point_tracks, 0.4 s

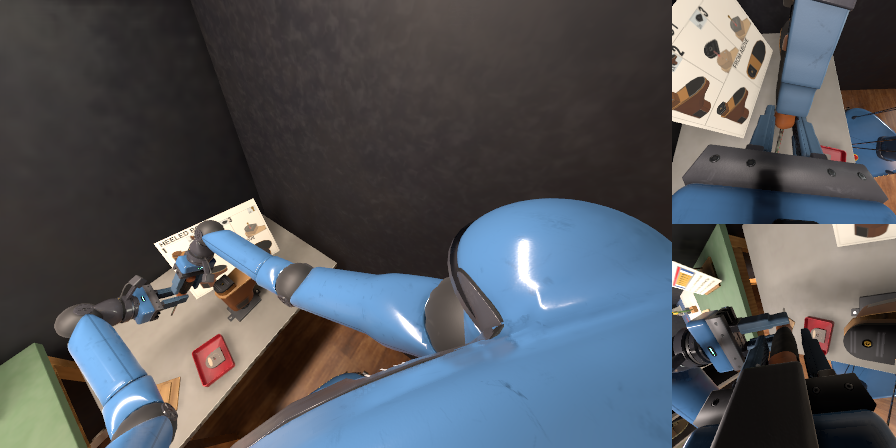R -480 198 715, -54 77 34, 48 -5 88, 48. L -505 230 728, 44 1 90, 69 64 -35, 27. Base. Camera 986, 0 -65 -76
0: (197.2, 258.0, 0.674)
1: (172.7, 288.2, 0.685)
2: (195.4, 282.0, 0.744)
10: (133.5, 305.4, 0.620)
11: (182.9, 299.1, 0.720)
12: (176.4, 288.3, 0.736)
base: (0.000, 0.000, 0.000)

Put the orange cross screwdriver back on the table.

0: (204.5, 243.7, 0.656)
1: (179.2, 274.9, 0.666)
2: (201.9, 269.7, 0.726)
10: (129.4, 318.0, 0.630)
11: (176.1, 308.5, 0.736)
12: (173.4, 303.9, 0.743)
